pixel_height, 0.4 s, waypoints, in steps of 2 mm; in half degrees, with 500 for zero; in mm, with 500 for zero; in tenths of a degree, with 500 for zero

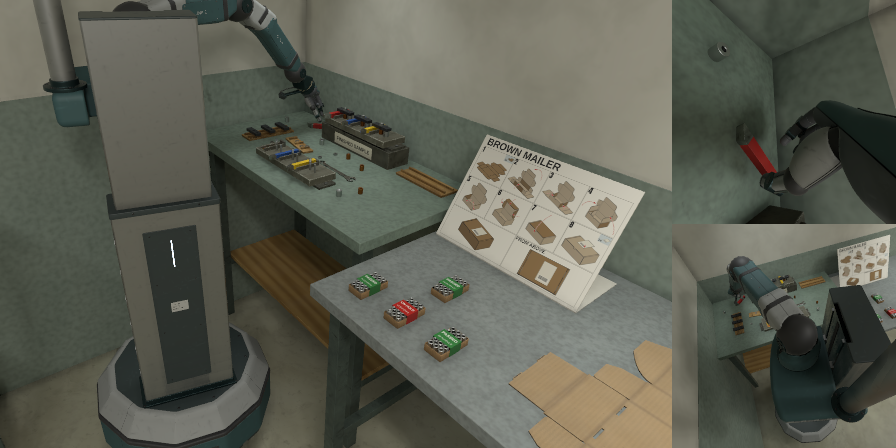R -34 634 1943, 43 90 -3, 14 -3 99, 30, tips 15 15 125, 15 77 125, 6 43 74. Base. Camera 1536, 2 50 87, 100 -4 0

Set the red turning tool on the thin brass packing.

R320116448501500500494t500507500i500495500m500500500 B500500500
